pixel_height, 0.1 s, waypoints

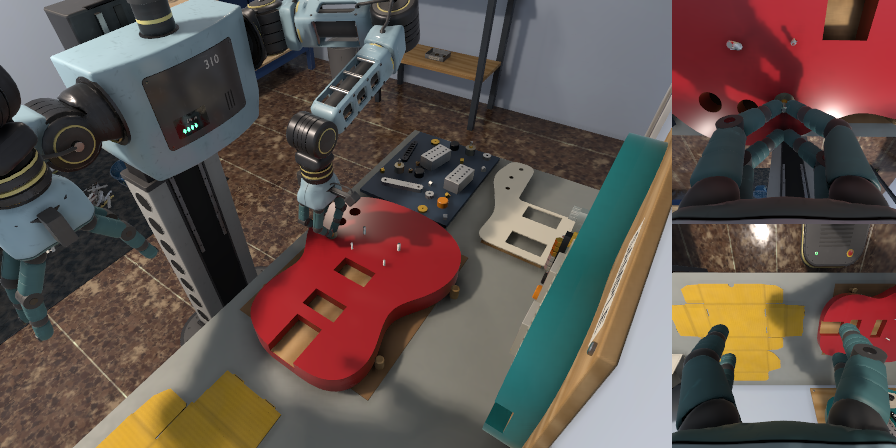R -305 363 297, 0 100 0, 60 0 80, 112, tips 19 -66 131, 19 66 131, -19 66 131, -19 -66 131. L -71 624 623, 0 100 0, -61 0 -79, 1, tips 19 9 131, 19 -8 131, -19 -6 130, -19 6 130. Base. Camera 684, -5 71 71, 100 7 0

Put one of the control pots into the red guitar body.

R089278320500500500500t500500500i500500500m500500500r500500500 L323225060500500500508t500505500i500495500m500495500r500505500 B500499500
